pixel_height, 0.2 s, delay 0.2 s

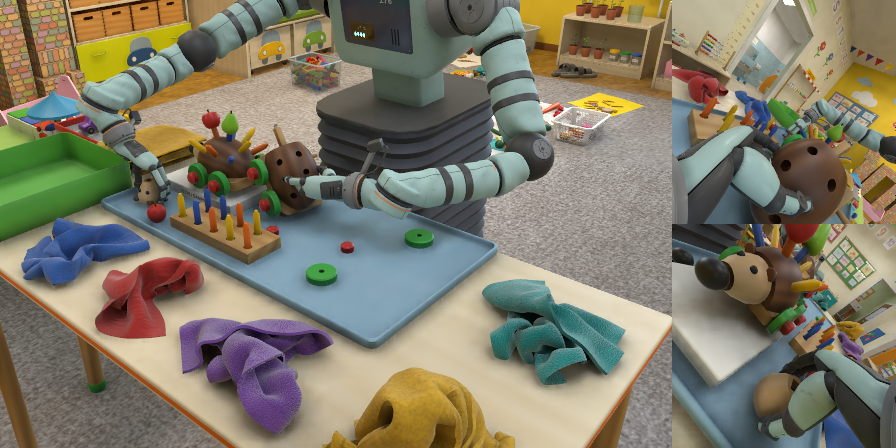R -378 587 1224, 1 100 0, 82 0 -58, 49, tips 13 8 105, 20 70 105, 5 70 105. L -68 517 1158, -43 11 90, 90 -6 43, 35, tips 13 -6 105, 12 -68 105, 5 -38 52. Base. Camera 609, 0 47 88, 100 1 0

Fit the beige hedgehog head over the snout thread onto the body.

R157171080490483500485t500510499i499494500m500494499 L302172093500500500485t504469495i503525495m500500501 B500500500
